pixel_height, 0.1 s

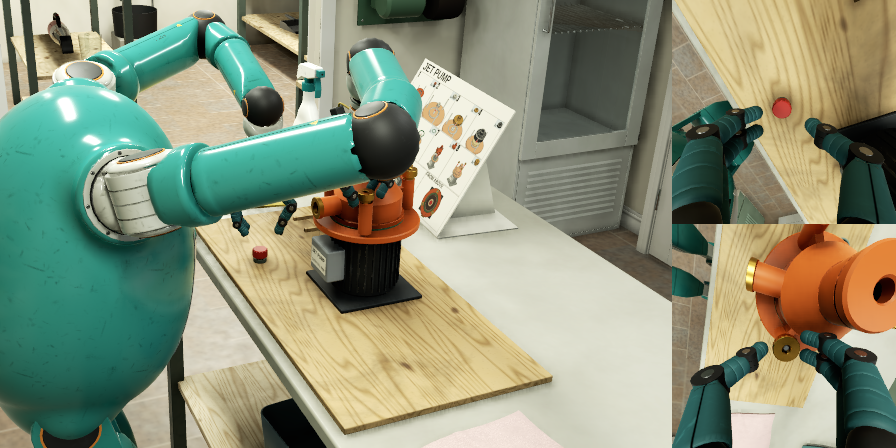R 69 582 1400, 2 98 19, 72 -14 68, 35, tips 0 -26 145, 12 26 146, -12 25 147. L -112 728 1570, -1 100 1, 100 1 -1, 46, tips 0 32 145, 12 -31 147, -12 -31 147. Base. Camera 813, 2 42 91, 100 -4 0

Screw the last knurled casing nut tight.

R364192231500482497499t500500500i500500500m500500500 L261226084500500500501t500500500i500499500m500500500
